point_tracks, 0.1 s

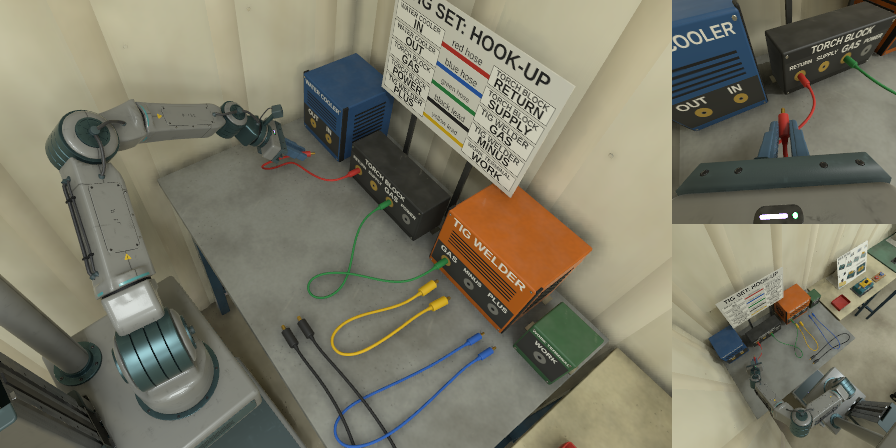R -95 -191 1222, 72 25 65, 24 79 -57, 14. Base. Camera 1852, 5 -58 -81
0: (263.4, 135.5, 1.143)
1: (298.5, 147.8, 1.232)
2: (301.0, 156.7, 1.212)
base: (0.000, 0.000, 0.000)

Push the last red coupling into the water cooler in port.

0: (267.0, 130.8, 1.158)
1: (299.2, 140.8, 1.251)
2: (302.0, 145.7, 1.241)
